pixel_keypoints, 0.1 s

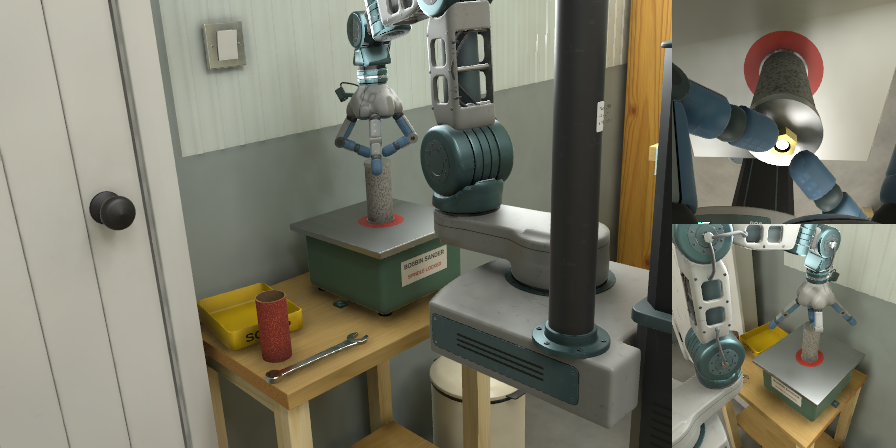R 84 -123 1338, 7 95 30, 100 -5 -8, 17, tips 0 -18 127, 124 0 139, 0 18 128, -124 0 138. Camera 566, -8 -95 -30

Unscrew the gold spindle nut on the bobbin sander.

R537319499531408506550409493t500500500i501500500m500500500r500500500
